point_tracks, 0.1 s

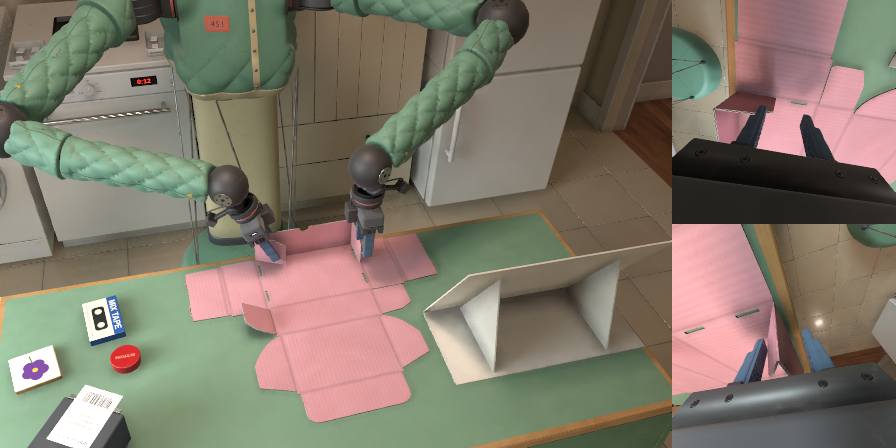R -145 53 1541, 39 64 67, -20 -65 74, 50. L 62 42 1493, -3 76 65, 22 64 -73, 48. Base. Camera 1092, 3 -75 -66
0: (246.8, 212.4, 1.461)
1: (273.8, 256.7, 1.515)
2: (269.8, 236.1, 1.566)
10: (366.3, 199.9, 1.415)
11: (366.9, 252.3, 1.468)
12: (359.4, 232.0, 1.518)
base: (0.000, 0.000, 0.000)

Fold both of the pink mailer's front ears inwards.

0: (244.3, 208.5, 1.452)
1: (271.5, 253.2, 1.506)
2: (267.5, 232.6, 1.557)
10: (366.1, 200.5, 1.417)
11: (366.9, 252.9, 1.470)
12: (359.3, 232.5, 1.520)
